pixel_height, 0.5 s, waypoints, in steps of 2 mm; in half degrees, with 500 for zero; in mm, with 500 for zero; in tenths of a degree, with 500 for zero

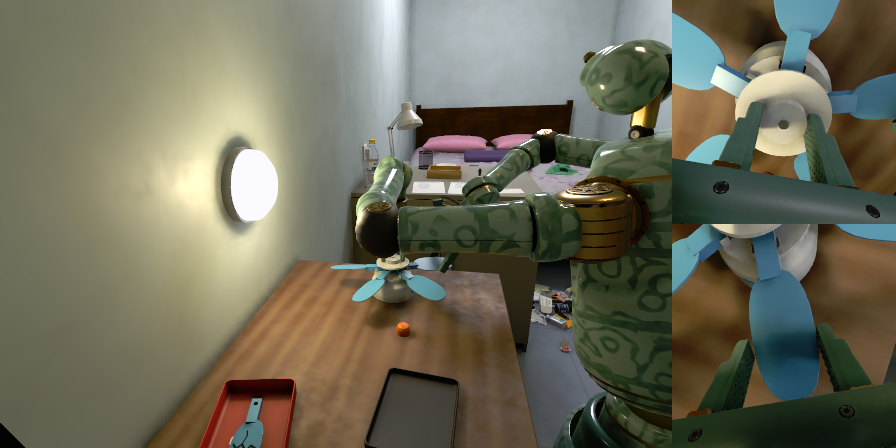R 242 467 972, -54 83 -16, -26 1 96, 55. L 122 429 941, 0 100 0, 100 0 -5, 37. Base. Camera 1317, -2 34 94, 100 5 0

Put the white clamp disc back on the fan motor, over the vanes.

R436262425 L392260438500500500464 B500500500
